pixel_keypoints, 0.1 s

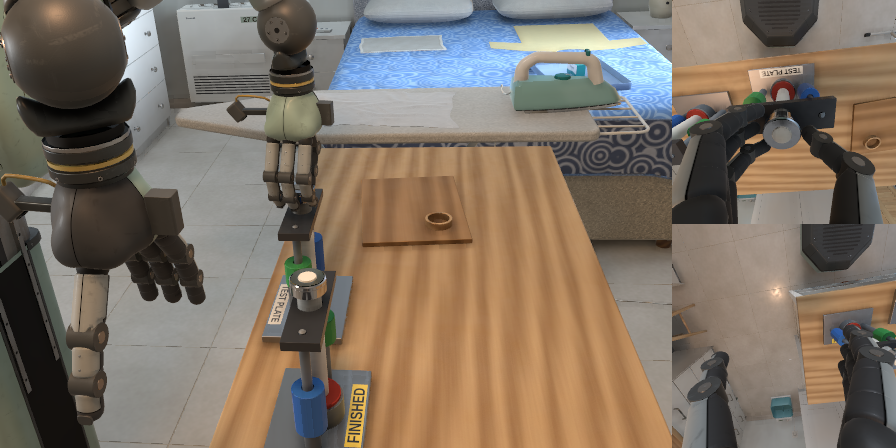R -163 91 558, 6 88 47, 19 -47 86, 126, tips 0 -75 145, 23 74 147, 0 74 147, -23 74 147. L -49 -51 993, 6 88 47, 29 -46 84, 48, tips 0 30 144, 23 -30 147, 0 -35 147, -23 -22 145. Base. Camera 1494, -6 -88 -47

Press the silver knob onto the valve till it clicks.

R268469500i500500500m500500500r500500500 L454302491472406500451443482t500514500i500489500m500491499r500481501 B500500500
